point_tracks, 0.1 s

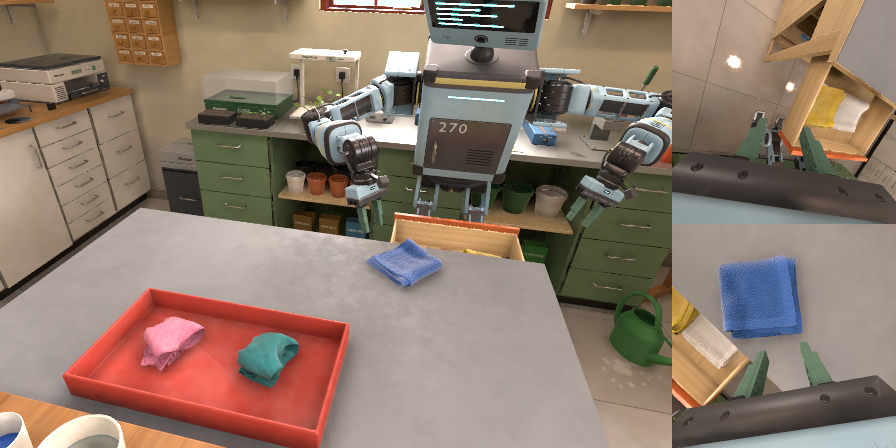R 99 1 1134, 18 92 34, -73 35 -59, 44. L 725 -14 1233, -39 82 42, -92 -36 -15, 46. Base. Camera 1476, 2 -86 -50
0: (364.4, 181.5, 1.093)
1: (379.0, 219.2, 1.153)
2: (363.1, 227.6, 1.115)
10: (604.3, 183.7, 1.182)
11: (568.5, 214.3, 1.228)
12: (586.9, 222.2, 1.238)
base: (0.000, 0.000, 0.000)

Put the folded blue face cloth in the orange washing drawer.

0: (366.2, 182.5, 1.094)
1: (379.7, 220.0, 1.156)
2: (364.9, 228.9, 1.112)
10: (604.3, 183.7, 1.182)
11: (568.5, 214.3, 1.228)
12: (586.9, 222.1, 1.237)
